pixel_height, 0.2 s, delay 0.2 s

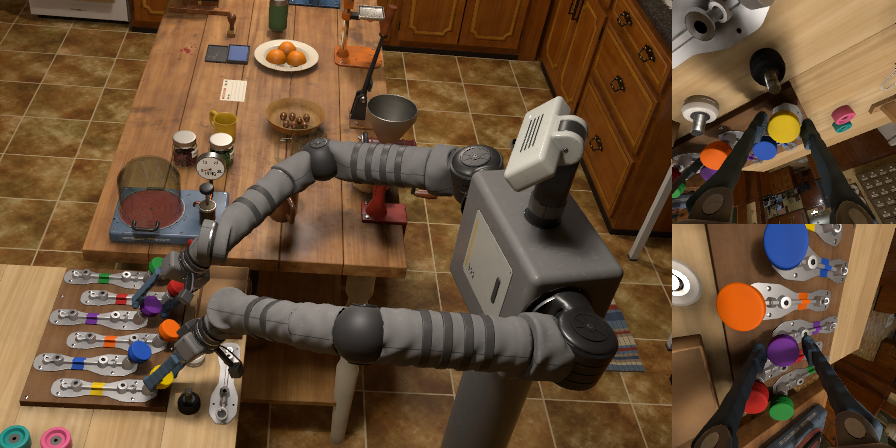R -301 1329 1239, -58 82 -1, -80 -57 -20, 56. L -244 1330 1044, -58 82 0, -48 -34 -80, 53. Camera 1346, 6 65 76, 100 -9 0

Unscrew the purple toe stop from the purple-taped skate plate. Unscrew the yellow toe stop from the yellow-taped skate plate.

R151304017537448500481 L161375016536448500484
